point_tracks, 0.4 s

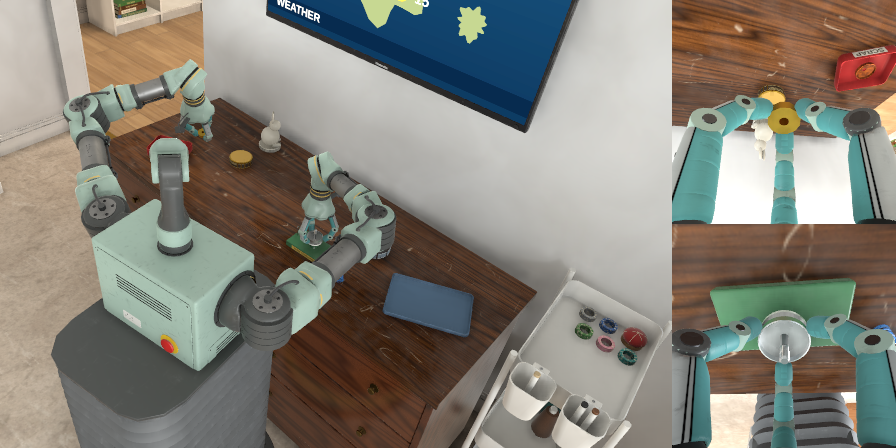R -62 31 1730, -12 76 64, 31 65 -70, 46, tips 0 -31 147, 27 15 147, -27 15 146. L -401 -277 1778, -5 47 88, -100 5 -8, 24, tips 0 20 147, 18 -10 146, -18 -10 146. Base. Camera 1216, 12 -75 -65
0: (318.0, 201.8, 1.653)
1: (310.8, 226.3, 1.754)
2: (317.2, 241.2, 1.707)
3: (0.000, -0.031, 0.147)
4: (0.027, 0.015, 0.147)
5: (-0.027, 0.015, 0.146)
10: (195.4, 105.2, 1.672)
11: (194.3, 131.3, 1.776)
12: (209.1, 130.8, 1.780)
13: (0.000, 0.020, 0.147)
14: (0.018, -0.010, 0.146)
15: (-0.018, -0.010, 0.146)
base: (0.000, 0.000, 0.000)

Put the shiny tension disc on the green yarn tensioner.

0: (319.2, 193.6, 1.634)
1: (311.6, 218.2, 1.737)
2: (318.5, 234.4, 1.686)
3: (0.000, -0.034, 0.147)
4: (0.029, 0.017, 0.146)
5: (-0.029, 0.017, 0.146)
10: (195.4, 105.1, 1.672)
11: (197.0, 131.2, 1.777)
12: (206.6, 130.9, 1.779)
13: (-0.001, 0.009, 0.142)
14: (0.007, -0.003, 0.140)
15: (-0.006, -0.001, 0.140)
